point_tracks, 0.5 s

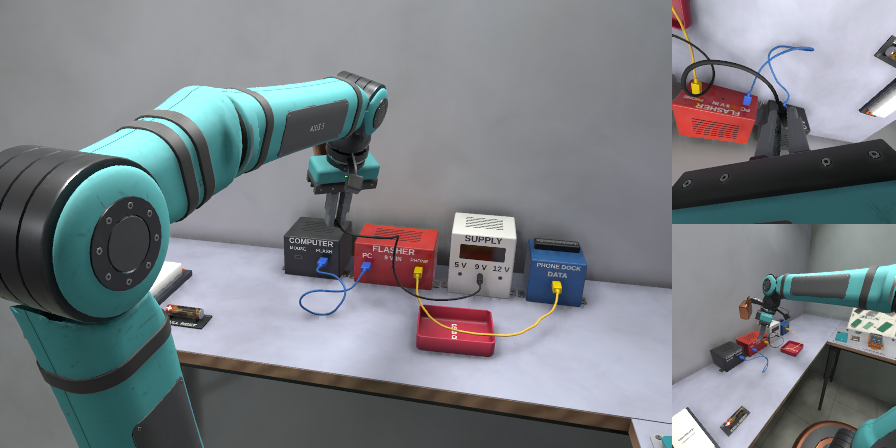R -1 -11 1040, -14 78 61, -93 12 -35, 10. Camera 543, 0 -93 -36
0: (344.3, 159.7, 0.967)
1: (342.3, 215.9, 1.046)
2: (326.4, 217.8, 1.035)

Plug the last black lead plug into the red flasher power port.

0: (386.5, 198.4, 1.017)
1: (391.5, 250.0, 1.092)
2: (380.6, 249.1, 1.095)
